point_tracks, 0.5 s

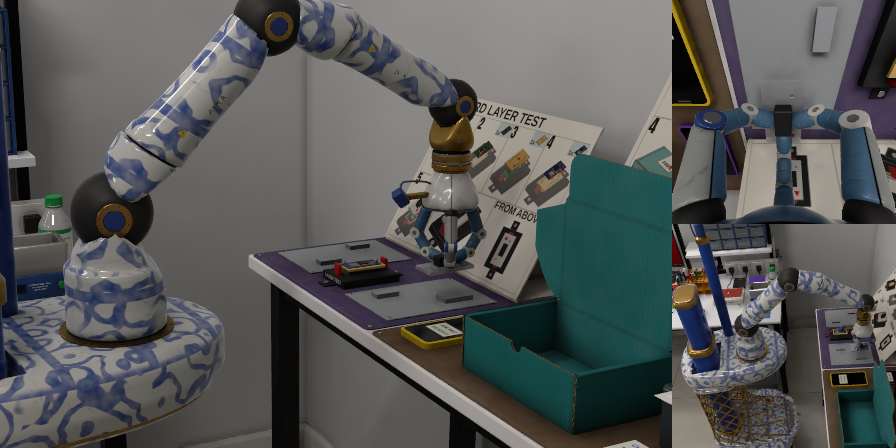R 176 61 1752, 0 97 25, 5 -25 97, 18, tips 0 -19 133, 15 9 133, -13 8 132. Camera 558, 1 -97 -25
0: (449.5, 187.3, 1.722)
1: (448.0, 265.6, 1.734)
2: (446.9, 258.7, 1.770)
3: (0.000, -0.019, 0.133)
4: (0.015, 0.009, 0.133)
5: (-0.013, 0.008, 0.132)

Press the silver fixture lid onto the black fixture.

0: (405.6, 179.7, 1.772)
1: (403.1, 254.7, 1.790)
2: (403.0, 250.9, 1.812)
3: (0.000, -0.015, 0.131)
4: (0.009, 0.004, 0.129)
5: (-0.010, 0.006, 0.130)
